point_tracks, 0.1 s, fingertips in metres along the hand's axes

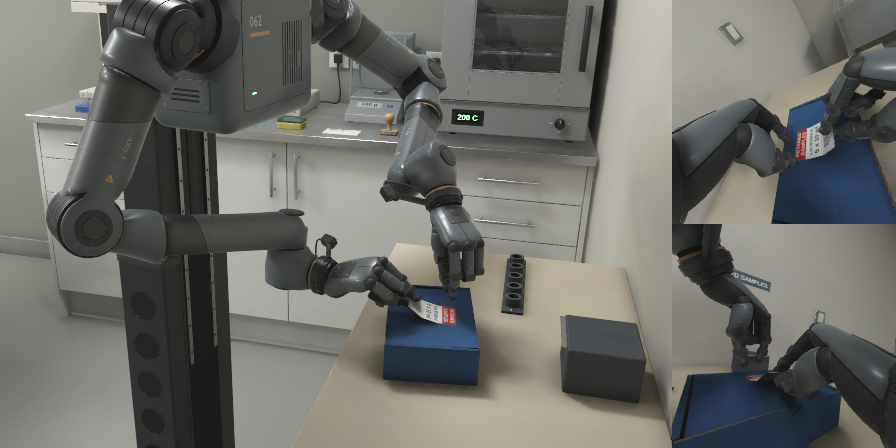R 122 123 1187, 83 55 10, 38 -42 -82, 0, tips 16 38 123, 24 49 124, 6 45 68, -13 42 60. L 194 105 1203, 4 98 19, -32 -17 93, 4, tips 17 -32 124, 25 -60 125, 6 -44 75, -13 -40 67. Base. Camera 613, 1 -94 -35
0: (348.7, 257.9, 1.176)
1: (406.4, 299.7, 1.196)
2: (412.0, 295.6, 1.179)
3 thumb: (0.016, 0.038, 0.123)
4 index: (0.024, 0.049, 0.124)
5 middle: (0.006, 0.045, 0.068)
6 ring: (-0.013, 0.042, 0.060)
10: (450.8, 215.3, 1.180)
11: (448.2, 284.5, 1.213)
12: (454.9, 288.1, 1.192)
13 thumb: (0.017, -0.032, 0.124)
14 index: (0.025, -0.060, 0.125)
15 middle: (0.006, -0.044, 0.075)
16 ring: (-0.013, -0.040, 0.067)
base: (0.000, 0.000, 0.000)

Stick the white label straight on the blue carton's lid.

0: (348.7, 258.0, 1.175)
1: (406.4, 299.9, 1.196)
2: (412.1, 295.8, 1.179)
3 thumb: (0.017, 0.041, 0.122)
4 index: (0.024, 0.047, 0.124)
5 middle: (0.006, 0.045, 0.067)
6 ring: (-0.014, 0.042, 0.059)
10: (450.8, 218.5, 1.175)
11: (448.2, 287.9, 1.208)
12: (455.0, 291.5, 1.186)
13 thumb: (0.017, -0.032, 0.123)
15 middle: (0.006, -0.043, 0.075)
